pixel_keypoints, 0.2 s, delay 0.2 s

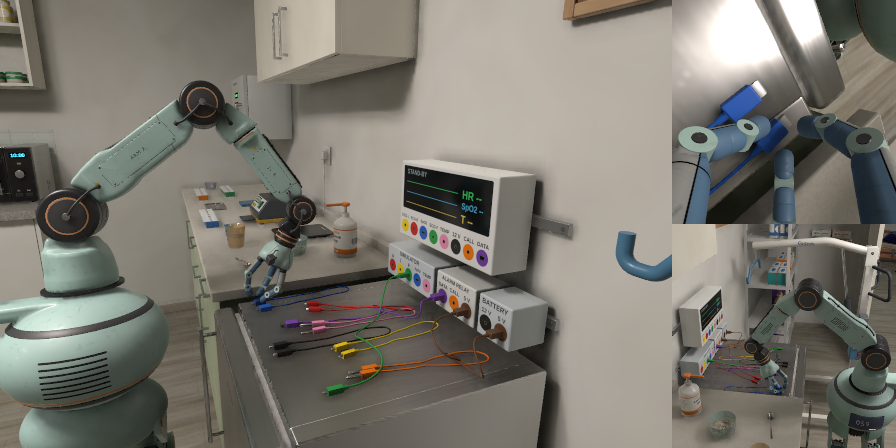R -206 185 1119, -46 89 7, -74 -42 53, 28, tips 0 -22 147, 19 11 147, -19 11 147. Base. Camera 483, 0 -97 -24

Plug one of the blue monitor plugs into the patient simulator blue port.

R443549494431617493418601497t500500500i500500500m500500500 B500500500
